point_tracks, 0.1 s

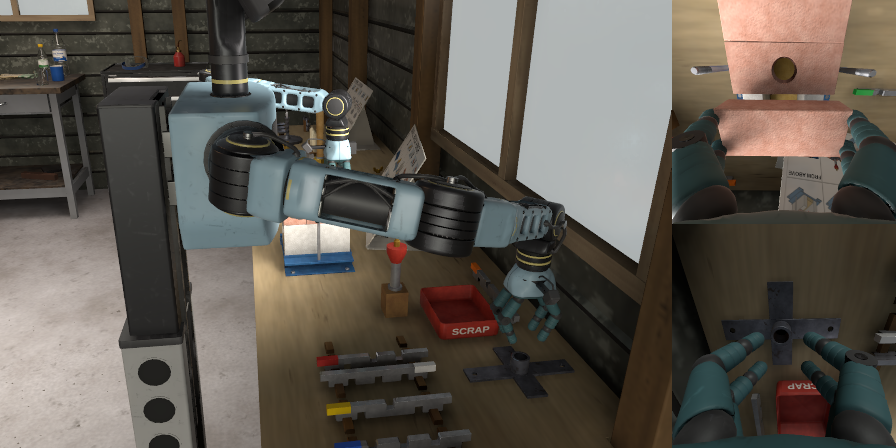R 344 195 1080, 0 93 38, -99 5 -13, 40, tips 19 -28 131, 19 28 131, -19 28 131, -19 -27 131. L 3 -95 1547, -1 93 37, -15 -37 92, 112, tips 19 70 127, 19 -72 127, -19 -72 127, -19 71 128. Base. Camera 677, 0 -93 -37
0: (530.6, 270.7, 1.035)
1: (537.5, 328.0, 1.084)
2: (506.7, 330.4, 1.076)
3: (0.019, -0.028, 0.131)
4: (0.019, 0.028, 0.131)
5: (-0.019, 0.028, 0.131)
6: (-0.019, -0.027, 0.131)
10: (336.3, 142.3, 1.502)
11: (332.2, 179.3, 1.607)
12: (340.0, 195.0, 1.486)
13: (0.019, 0.070, 0.127)
14: (0.019, -0.072, 0.127)
15: (-0.019, -0.072, 0.127)
16: (-0.019, 0.071, 0.128)
base: (0.000, 0.000, 0.000)

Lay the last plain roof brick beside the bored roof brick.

0: (530.5, 270.8, 1.034)
1: (537.6, 328.0, 1.084)
2: (506.6, 330.4, 1.075)
6: (-0.019, -0.028, 0.131)
10: (336.2, 144.5, 1.504)
11: (332.2, 181.3, 1.609)
12: (340.0, 197.2, 1.489)
13: (0.019, 0.030, 0.133)
14: (0.019, -0.013, 0.131)
15: (-0.019, -0.018, 0.132)
16: (-0.019, 0.022, 0.133)
